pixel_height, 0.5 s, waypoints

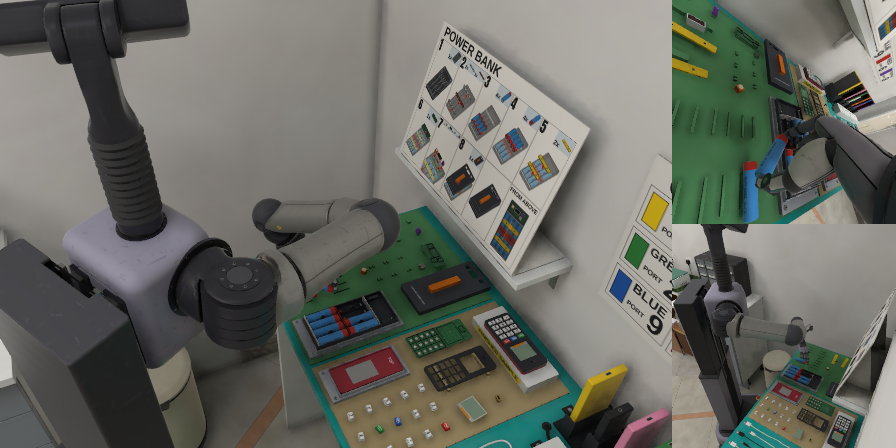R -41 994 907, -1 100 0, 95 1 -32, 39, tips 13 6 105, 13 78 107, 5 37 55, -8 34 49. Base. Camera 1052, 0 67 74, 100 0 0

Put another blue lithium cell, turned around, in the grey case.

R330287059500603499485t501515499i500486501m500501498r500501498 B500500500
